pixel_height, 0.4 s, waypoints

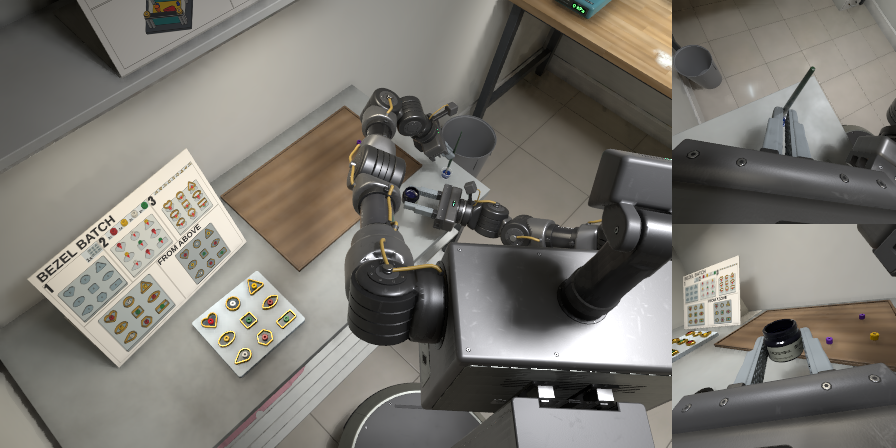R 243 1179 797, -96 0 30, 30 0 96, 42. L 352 1166 934, 64 77 9, 13 0 -99, 5. Base. Camera 1267, 4 86 52, 100 -4 0

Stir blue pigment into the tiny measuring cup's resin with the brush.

R409197088500500500491 L449152101500500500495 B500500500
